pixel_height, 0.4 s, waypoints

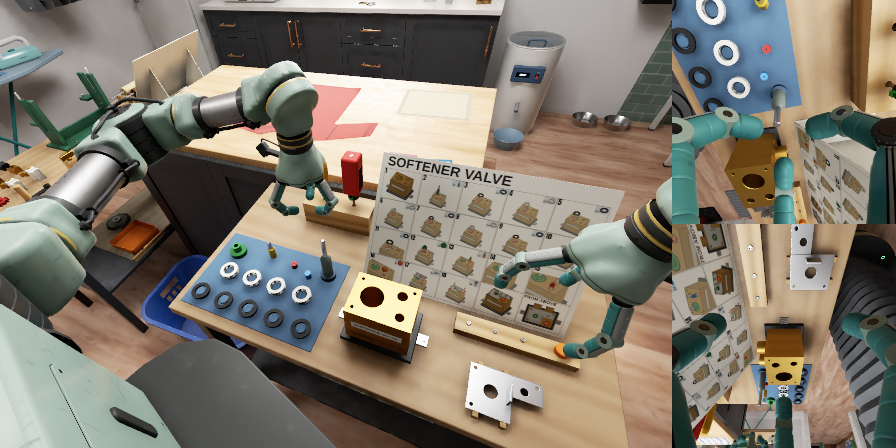R 257 410 226, -26 96 11, -78 -14 -61, 110, tips 0 -63 147, 55 31 147, -55 31 147. L -93 448 478, 0 100 0, 7 0 100, 40, tips 0 28 133, 24 -14 132, -24 -14 132. Base. Camera 651, -6 72 69, 100 8 0

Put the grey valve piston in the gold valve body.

R548300241500500500499i500500500m500500500 L316224172500444500501t500500500i500500500m500500500 B500500500
